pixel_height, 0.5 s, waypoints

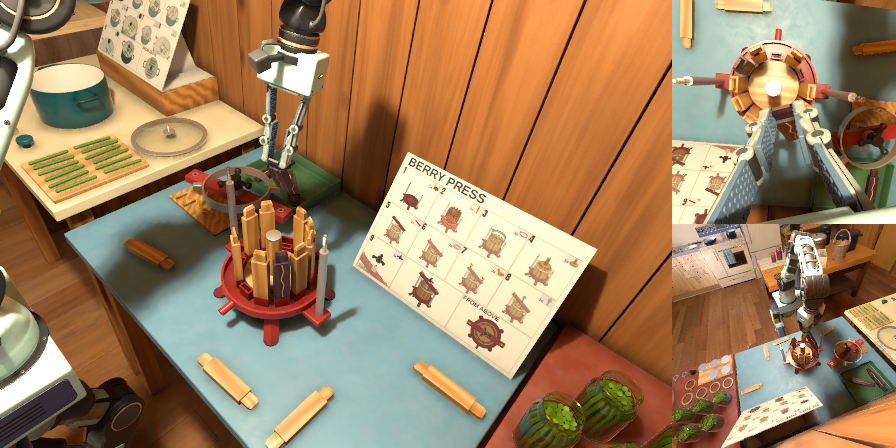R -71 431 675, -16 98 -13, -92 -10 38, 22. Base. Camera 787, 5 66 75, 100 -7 0

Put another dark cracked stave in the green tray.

R295148292559464490488
